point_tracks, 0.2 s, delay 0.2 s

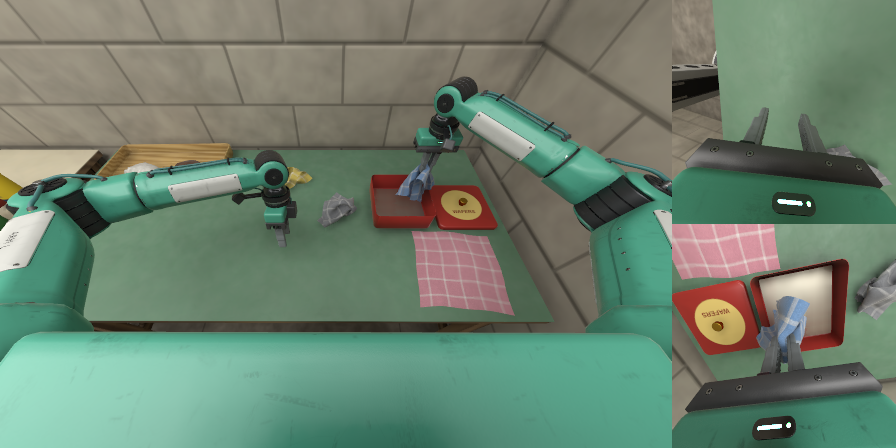R 276 -172 688, 0 57 82, -100 0 0, 10. L -150 36 648, 0 77 63, 0 -63 77, 45. Base. Head 0 54. Camera 660, 0 -58 -81
0: (439.7, 131.4, 0.590)
1: (429.7, 166.8, 0.688)
2: (419.9, 166.9, 0.688)
10: (276.5, 200.6, 0.572)
11: (285.2, 228.0, 0.673)
12: (281.2, 243.2, 0.623)
base: (0.000, 0.000, 0.000)
head: (0.002, 0.949)

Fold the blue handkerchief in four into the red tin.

0: (439.5, 131.6, 0.590)
1: (428.7, 167.0, 0.688)
2: (420.5, 167.0, 0.688)
10: (276.6, 200.6, 0.572)
11: (285.2, 228.0, 0.673)
12: (281.2, 243.2, 0.623)
